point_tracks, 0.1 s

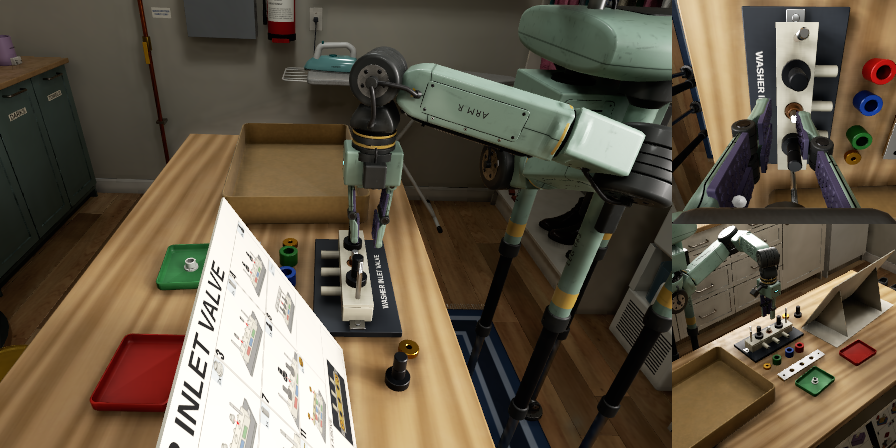R 49 12 707, -4 86 51, -100 -2 -4, 24. Base. Camera 1383, 4 -85 -52
0: (370.9, 162.1, 0.646)
1: (378.5, 230.6, 0.708)
2: (351.8, 230.2, 0.706)
base: (0.000, 0.000, 0.000)

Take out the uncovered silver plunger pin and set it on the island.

0: (361.2, 168.1, 0.666)
1: (369.1, 234.0, 0.729)
2: (343.2, 233.6, 0.727)
